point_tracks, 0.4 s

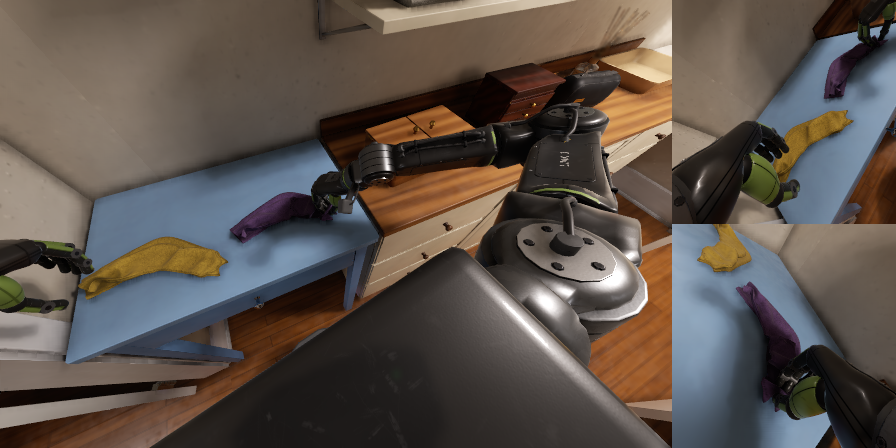R -24 -39 614, -2 53 85, -89 -39 23, 8, tips 15 35 125, 21 58 126, 4 58 125, -13 58 122, -28 61 109. L -427 98 359, -1 55 84, -1 84 -55, 41, tips 15 -19 124, 21 -75 125, 4 -74 125, -13 -75 122, -28 -77 109. Base. Camera 640, 0 -54 -84
0: (325.3, 177.9, 0.513)
1: (330.7, 210.5, 0.611)
2: (321.7, 206.7, 0.617)
3: (0.015, 0.035, 0.125)
4: (0.021, 0.058, 0.126)
5: (0.004, 0.058, 0.125)
6: (-0.013, 0.058, 0.122)
7: (-0.028, 0.061, 0.109)
10: (-34.1, 251.3, 0.259)
11: (55.4, 303.9, 0.343)
12: (80.5, 266.5, 0.376)
13: (0.015, -0.019, 0.124)
14: (0.021, -0.075, 0.125)
15: (0.004, -0.074, 0.125)
16: (-0.013, -0.075, 0.122)
17: (-0.028, -0.077, 0.109)
base: (0.000, 0.000, 0.000)

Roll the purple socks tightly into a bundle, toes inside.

0: (323.3, 177.6, 0.516)
1: (327.7, 209.7, 0.615)
2: (321.3, 207.0, 0.620)
3: (0.015, 0.043, 0.125)
4: (0.021, 0.049, 0.126)
5: (0.004, 0.050, 0.125)
6: (-0.013, 0.048, 0.122)
7: (-0.027, 0.053, 0.109)
10: (-34.0, 251.2, 0.259)
11: (55.5, 303.8, 0.343)
12: (80.6, 266.4, 0.376)
13: (0.015, -0.018, 0.124)
15: (0.005, -0.074, 0.125)
